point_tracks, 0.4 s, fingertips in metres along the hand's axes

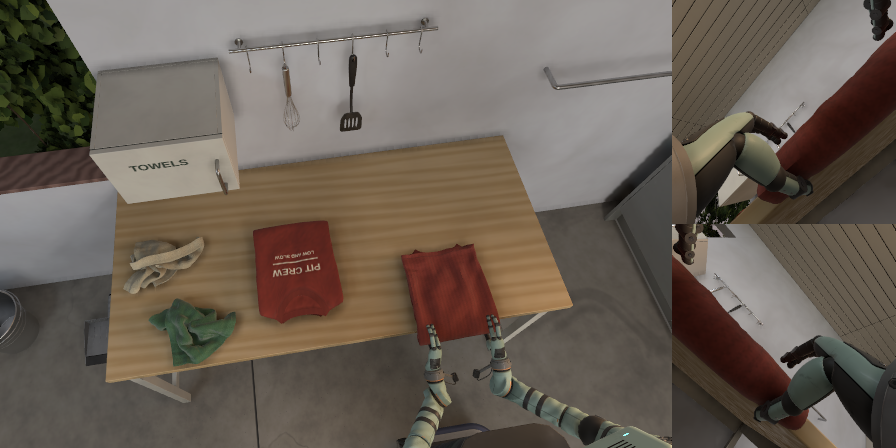R 506 333 1555, -15 -76 63, -3 -64 -77, 67, tips 13 -1 105, 17 78 107, 3 79 105. L 310 361 1540, -15 -76 63, 3 64 77, 64, tips 13 -1 105, 17 -78 107, 3 -78 105. Base. Camera 2335, 0 -46 -89
0: (500.0, 356.7, 1.479)
1: (483.7, 328.9, 1.588)
2: (489.4, 316.6, 1.521)
3 thumb: (0.013, -0.001, 0.105)
4 index: (0.017, 0.078, 0.107)
5 middle: (0.003, 0.079, 0.105)
10: (439.4, 366.7, 1.464)
11: (427.1, 337.8, 1.573)
12: (430.3, 326.2, 1.508)
13 thumb: (0.013, -0.001, 0.105)
14 index: (0.017, -0.078, 0.107)
15 middle: (0.003, -0.078, 0.105)
base: (0.000, 0.000, 0.000)

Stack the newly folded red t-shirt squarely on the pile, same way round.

0: (501.4, 357.7, 1.469)
1: (485.3, 329.3, 1.574)
2: (489.9, 318.7, 1.520)
3 thumb: (0.013, 0.007, 0.104)
4 index: (0.017, 0.070, 0.105)
5 middle: (0.003, 0.070, 0.105)
10: (440.2, 367.8, 1.455)
11: (428.0, 338.4, 1.560)
12: (430.6, 328.2, 1.507)
13 thumb: (0.013, -0.008, 0.105)
14 index: (0.018, -0.071, 0.106)
15 middle: (0.003, -0.070, 0.105)
